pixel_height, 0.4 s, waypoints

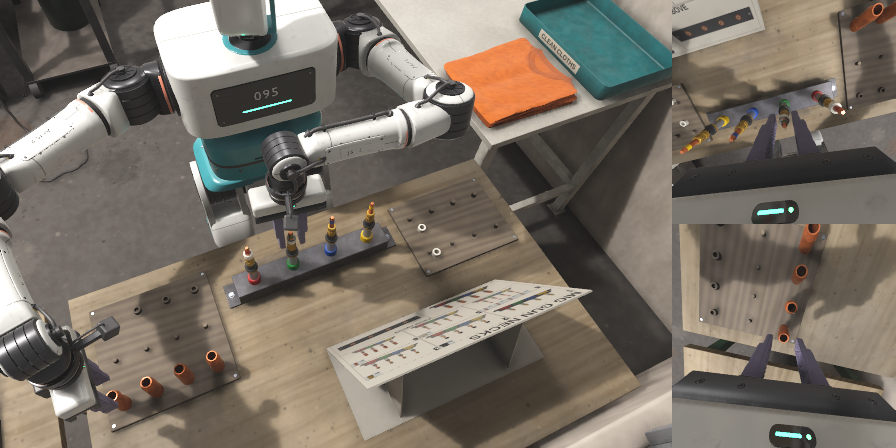R -378 884 184, 0 100 0, 49 0 -87, 42. L -62 840 476, 0 100 0, -96 0 -29, 29. Base. Camera 991, 3 85 52, 100 -3 0

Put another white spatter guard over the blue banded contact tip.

R104392106 L290226195500500500500 B500500500
